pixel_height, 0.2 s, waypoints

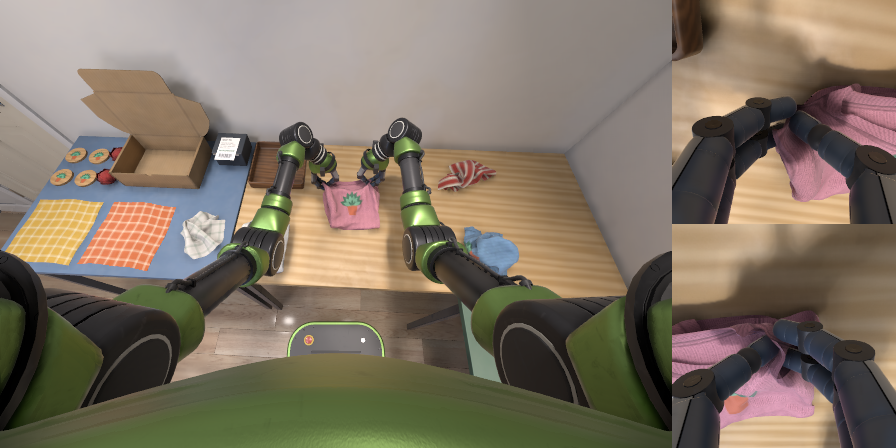R 127 757 556, 1 100 0, 100 -1 0, 0, tips 0 -11 144, 12 1 146, -12 1 145. L -44 758 544, 0 100 0, 100 0 0, 0, tips 0 12 144, 12 0 145, -12 -1 145. Base. Head 0 63. Camera 833, 0 89 45, 100 0 0

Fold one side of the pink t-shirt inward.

R371181089500500500500t500528483i500478487m500481488 L323184089500500500500t500473485i500519488m500520488 B500500500
